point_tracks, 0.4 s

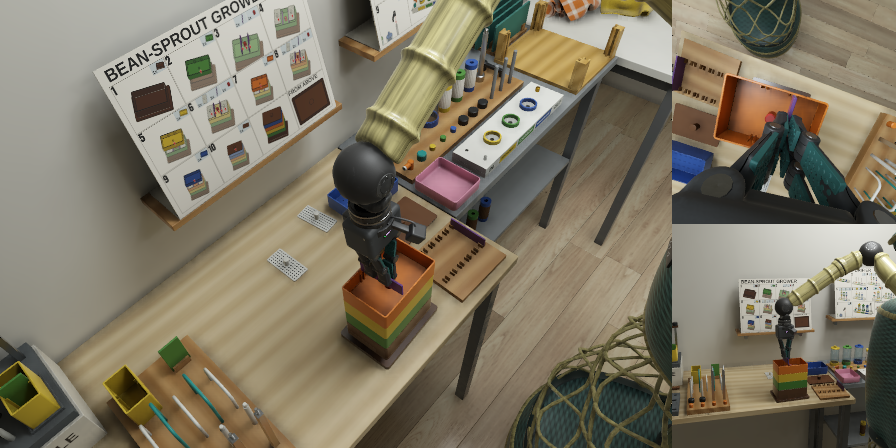R 76 78 898, 16 64 75, -65 64 -41, 3. Base. Camera 1767, -8 -63 -77
0: (371.6, 223.7, 0.808)
1: (383.3, 264.2, 0.902)
2: (375.0, 273.4, 0.893)
base: (0.000, 0.000, 0.000)

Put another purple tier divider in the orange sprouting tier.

0: (371.9, 226.8, 0.814)
1: (382.3, 266.9, 0.908)
2: (375.1, 274.8, 0.900)
